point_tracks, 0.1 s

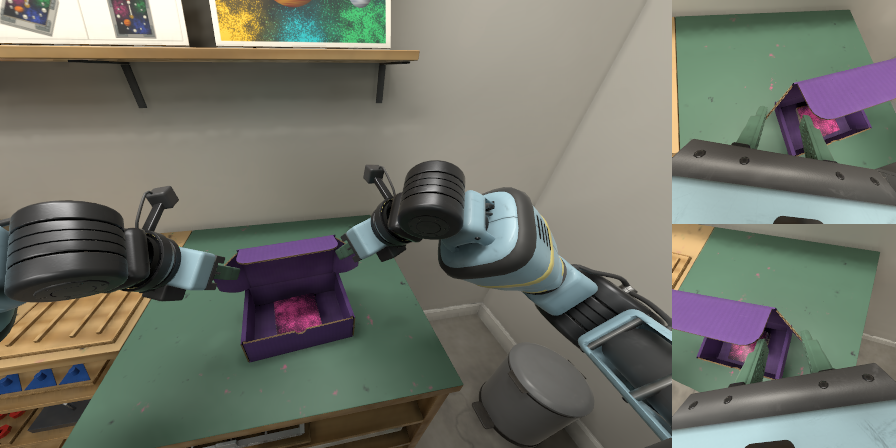R 33 44 450, -38 34 86, 78 -38 50, 46. L -206 81 404, 14 27 95, 97 15 -18, 46. Base. Head -12 34. Camera 486, 0 -83 -56
0: (387.3, 225.2, 0.347)
1: (338.9, 253.3, 0.433)
2: (364.2, 238.8, 0.466)
10: (158.3, 261.8, 0.290)
11: (234.4, 273.1, 0.398)
12: (201.2, 266.1, 0.410)
base: (0.000, 0.000, 0.000)
head: (-0.211, 0.590)

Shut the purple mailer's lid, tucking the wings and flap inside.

0: (400.8, 216.2, 0.371)
1: (347.0, 247.9, 0.443)
2: (365.8, 231.7, 0.485)
10: (138.4, 254.3, 0.302)
11: (224.0, 269.5, 0.401)
12: (197.9, 257.8, 0.425)
head: (-0.210, 0.590)
